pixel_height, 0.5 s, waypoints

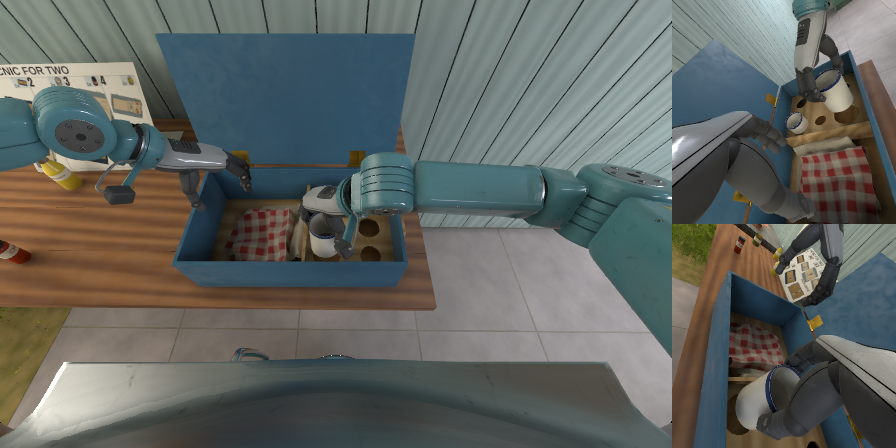R -25 447 273, 0 100 -1, -76 1 64, 59, tips 15 10 124, 21 83 125, 4 85 126. L -218 390 317, 0 100 0, -82 1 -58, 76, tips 15 -1 125, 21 -92 125, 5 -92 126. Base. Head 0 57. Camera 627, 0 84 54, 100 0 0

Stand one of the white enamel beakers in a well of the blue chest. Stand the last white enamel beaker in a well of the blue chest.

R323241130505500497485t501512499i499492499m500495499 L223194237499500501501t500500500i500500500m500500500 B500500500 E499499
